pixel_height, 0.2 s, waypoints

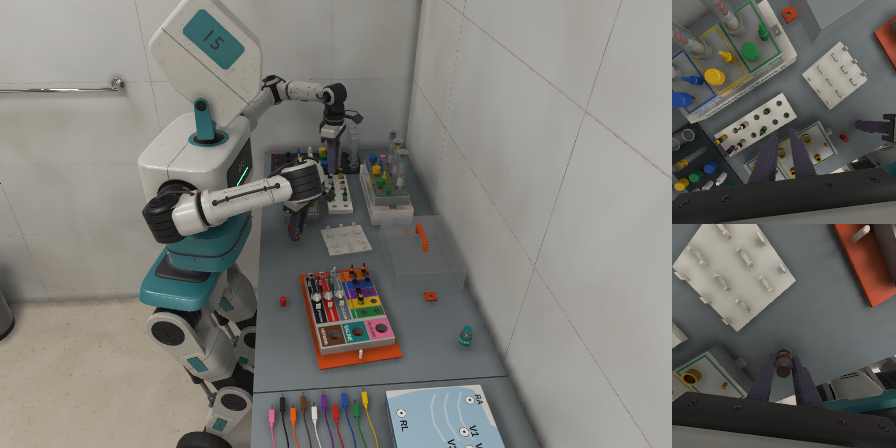R -109 952 1298, -18 98 11, -54 0 -84, 29. L 7 826 1503, 0 100 0, -31 0 -95, 21. Base. Camera 994, 1 58 82, 100 -2 0

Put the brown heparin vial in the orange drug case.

R296227066500500500496
